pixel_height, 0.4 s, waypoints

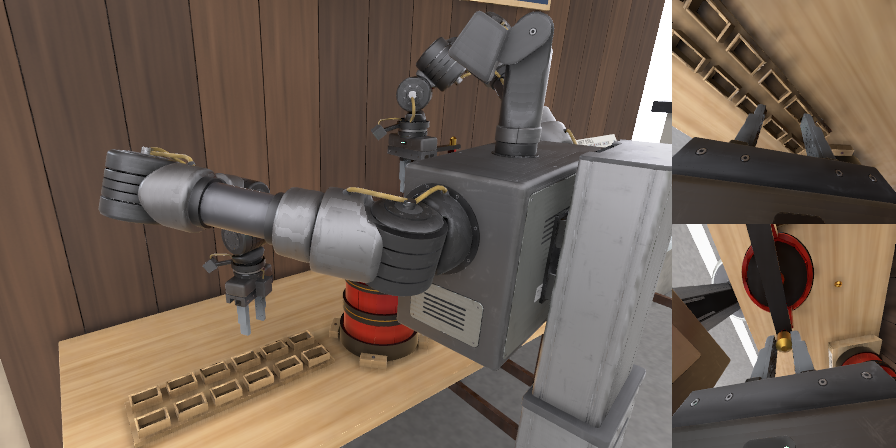R 169 254 930, 0 100 0, -55 0 83, 21. L -183 518 785, 0 100 0, 37 0 93, 50. Base. Camera 631, 0 35 94, 100 0 0

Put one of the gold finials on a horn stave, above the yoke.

R408194360500501500479 L253321113501500500500 B500500500
